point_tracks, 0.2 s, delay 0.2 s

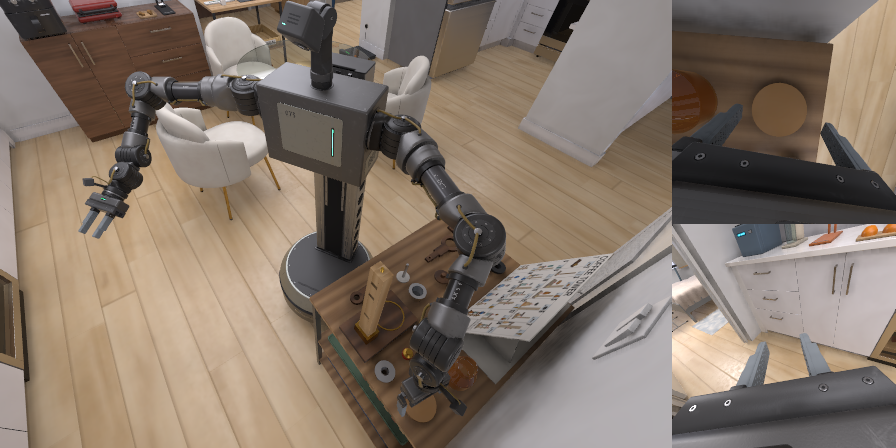R -771 25 950, -32 89 -32, -94 -27 19, 44. L 222 460 795, 6 76 64, -90 33 -30, 110. Base. Camera 953, 2 -64 -77
0: (110.9, 197.8, 0.989)
1: (97.7, 233.7, 0.944)
2: (81.7, 228.1, 0.957)
10: (425.5, 378.4, 0.717)
11: (399.0, 410.7, 0.775)
12: (439.3, 386.1, 0.814)
base: (0.000, 0.000, 0.000)

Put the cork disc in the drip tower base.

0: (110.9, 197.9, 0.989)
1: (97.6, 233.7, 0.944)
2: (81.6, 228.1, 0.957)
10: (426.7, 380.0, 0.721)
11: (401.6, 413.6, 0.777)
12: (440.3, 386.7, 0.819)
